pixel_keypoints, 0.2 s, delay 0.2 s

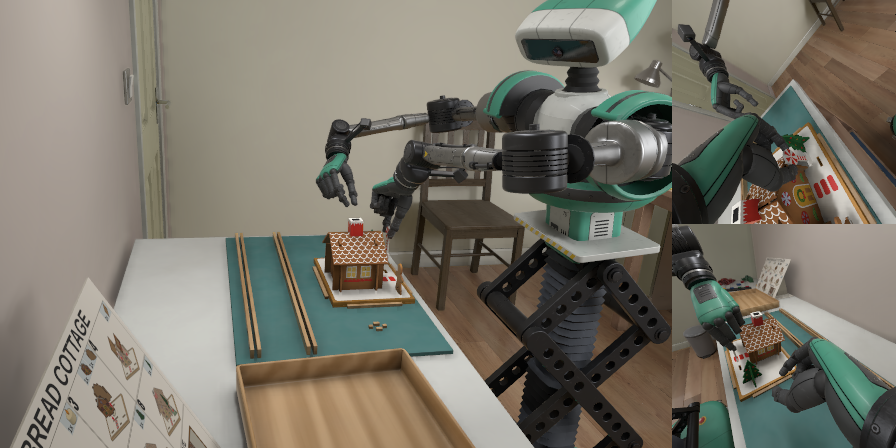R 33 -57 1508, 40 90 -15, -59 13 -80, 9, tips 15 30 124, 15 63 125, 6 44 74, -10 41 66, -22 39 60. L 118 11 1372, -26 93 26, 21 32 -92, 13, tips 16 -26 124, 16 -64 126, 6 -45 62, -10 -43 56, -22 -42 51. Base. Camera 1387, 5 -95 -32

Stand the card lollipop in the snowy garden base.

R493400500t500500500i499500500m500500500r500500500l500500500 L565447506551524510549518501t501481494i504520493m500500500r500500500l500500500 B500500500
